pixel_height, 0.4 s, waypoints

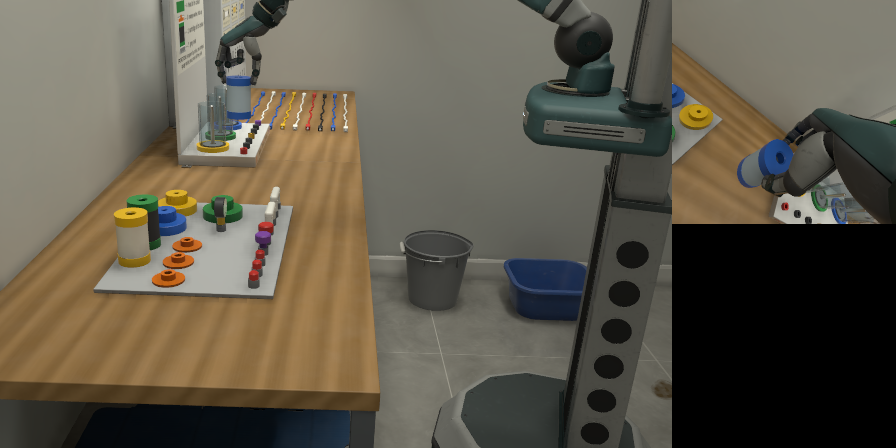R -210 261 1524, 0 100 0, -99 0 11, 32, tips 15 14 124, 15 78 125, 6 45 63. Base. Camera 518, 1 37 93, 100 -3 0

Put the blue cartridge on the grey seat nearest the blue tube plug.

R237077257500500500485t501517498i502484498m500500500 B601490377
